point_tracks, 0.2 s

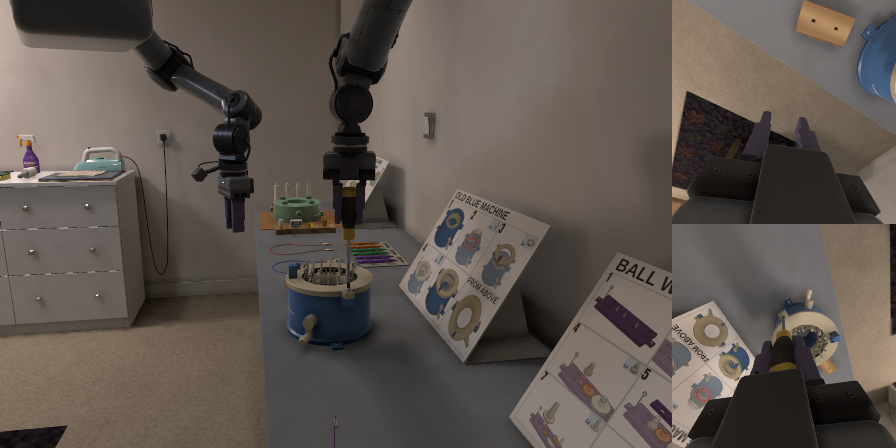R 25 -14 945, -1 97 23, -100 -2 6, 30. L -246 3 1217, -1 97 23, 50 20 -84, 36. Base. Camera 473, 1 -97 -23
0: (348.9, 152.1, 0.917)
1: (361.1, 216.0, 0.943)
2: (334.8, 215.4, 0.946)
10: (232.3, 175.4, 1.190)
11: (238.1, 226.6, 1.193)
12: (230.6, 222.0, 1.241)
base: (0.000, 0.000, 0.000)

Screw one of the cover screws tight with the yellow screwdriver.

0: (348.0, 153.2, 0.917)
1: (351.8, 217.3, 0.940)
2: (342.6, 216.1, 0.950)
10: (232.2, 175.4, 1.190)
11: (238.0, 226.6, 1.193)
12: (230.5, 221.9, 1.241)
